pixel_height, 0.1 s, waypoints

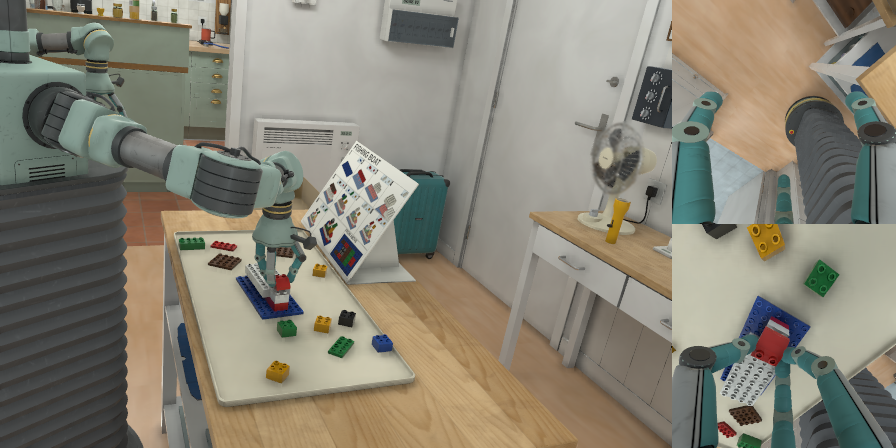R -70 567 1138, 1 100 3, -90 2 -44, 18, tips 0 -40 146, 5 1 147, -5 1 146. L -667 418 1756, 0 100 0, 100 0 7, 142, tips 0 82 147, 71 -41 147, -71 -41 147. Base. Camera 648, 4 35 94, 99 -12 0

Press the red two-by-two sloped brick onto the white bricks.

R271279079500500500516t500524493i469483473m530484474 L097121230 B500500500
